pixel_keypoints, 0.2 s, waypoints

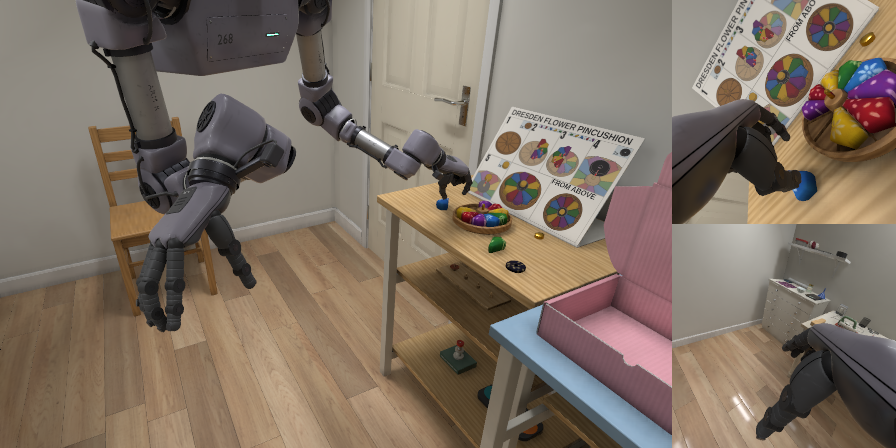R -149 89 520, 23 96 16, -61 27 -75, 96, tips 15 -12 123, 26 105 124, 5 106 125, -16 106 122, -40 102 103. L 353 -94 1299, 13 70 70, -94 31 -14, 28, tips 15 -17 124, 23 -76 126, 5 -44 74, -11 -40 66, -27 -37 59. Base. Camera 566, -1 -89 -45

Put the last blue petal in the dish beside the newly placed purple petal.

R347464500 L617405501603453504615450505t500500500i500501500m500500500r500500500l500499499 B500500500
